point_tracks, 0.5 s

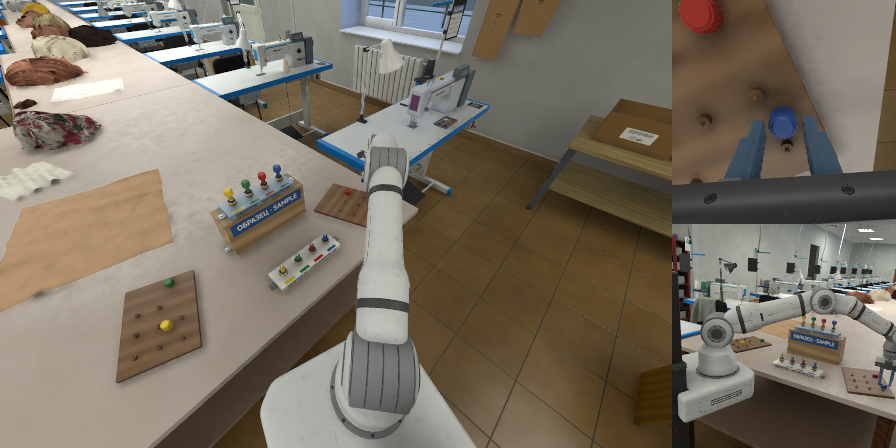R 156 -135 1072, 1 69 72, 71 -51 48, 32. Base. Camera 730, 0 -69 -73
0: (374.4, 167.9, 0.985)
1: (367.4, 194.4, 1.060)
2: (375.2, 188.9, 1.085)
base: (0.000, 0.000, 0.000)

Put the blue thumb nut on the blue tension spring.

0: (373.6, 172.0, 0.999)
1: (366.8, 197.9, 1.073)
2: (374.4, 192.4, 1.098)
